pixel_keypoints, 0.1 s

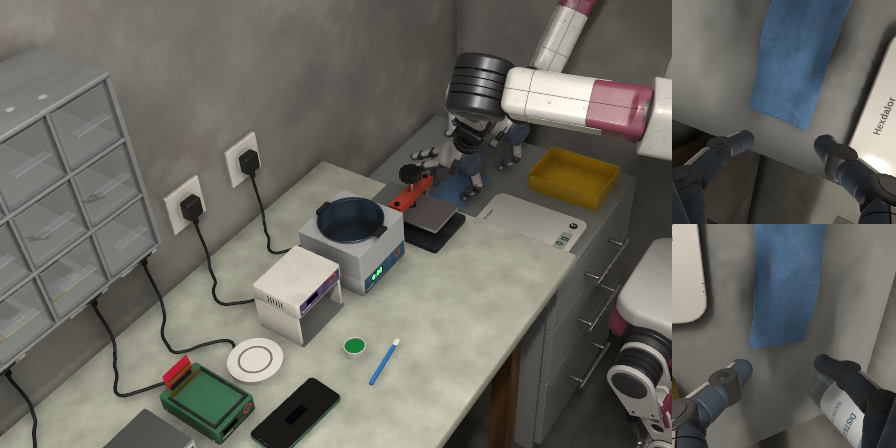R 348 -158 1879, -29 53 80, -83 -56 8, 51, tips 0 -36 145, 23 103 129, 0 33 147, -23 103 129. L 252 -81 1802, -12 57 81, 86 46 -19, 50, tips 0 35 145, 23 -103 129, 0 -33 147, -23 -103 129. Camera 1216, -9 -76 -65

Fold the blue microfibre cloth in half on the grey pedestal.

R667329495659394493635373495t500501500i500500500m500500500r500500500 L620373495626440492594420495t500501499i500500500m500500500r500500500
